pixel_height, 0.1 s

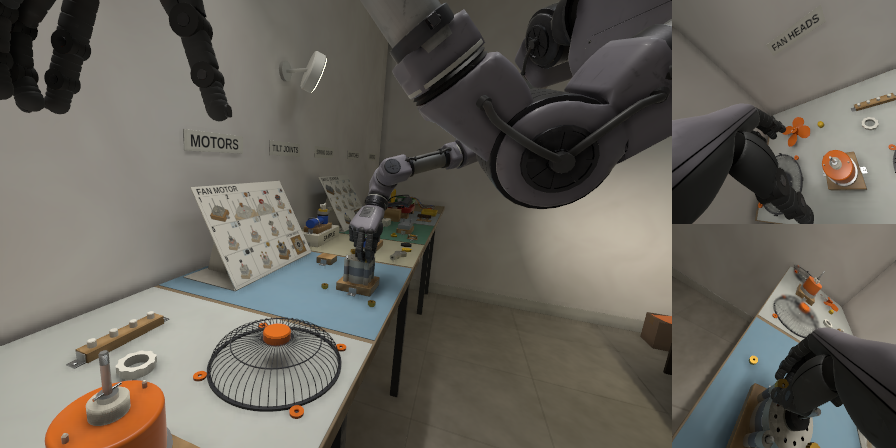R 103 256 835, 1 100 0, -50 1 -87, 11, tips 16 35 124, 22 60 125, 5 63 125, -12 41 58, -27 38 54. L -144 -34 236, 0 100 0, 100 0 4, 96, tips 15 12 123, 26 -105 124, 5 -106 125, -16 -106 122, -40 -102 103. Base. Camera 360, 1 20 98, 100 -5 0

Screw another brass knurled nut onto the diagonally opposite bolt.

R368256105500544501489t500502499i500499499m500498500r500500502l500500500 L130097394500500500500 B500500500
